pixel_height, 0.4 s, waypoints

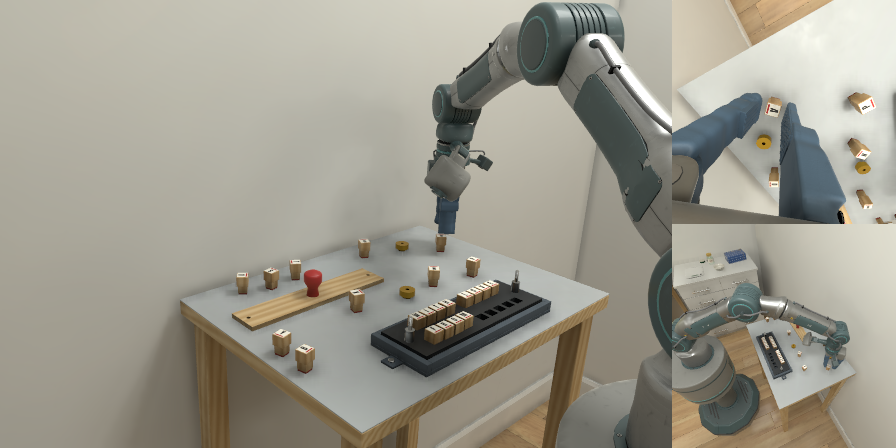R 232 436 1212, 0 100 0, -1 0 -100, 29. Camera 494, 1 34 94, 100 -2 0

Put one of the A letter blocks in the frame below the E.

R444239028500501500500
